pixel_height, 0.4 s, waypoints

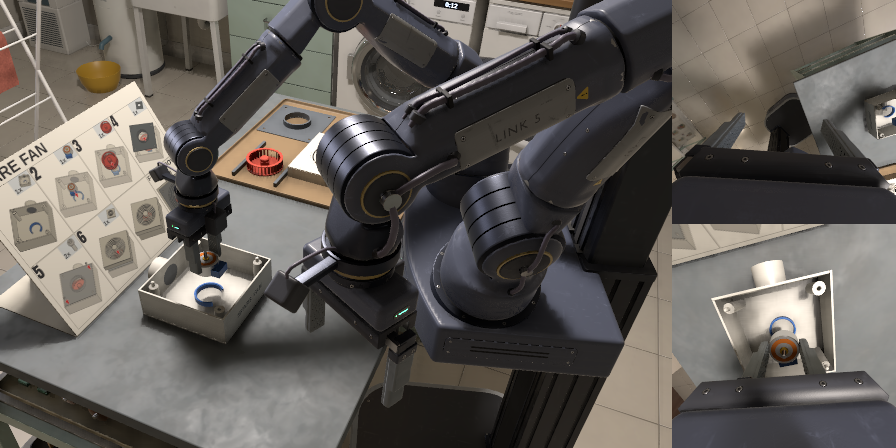R -203 710 807, 0 100 0, 50 0 87, 43. L 34 484 409, 0 100 0, -64 0 77, 110. Base. Camera 805, 2 61 79, 100 -4 0

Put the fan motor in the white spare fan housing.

R206276052500501501490 L350353321500500500500 B500500500
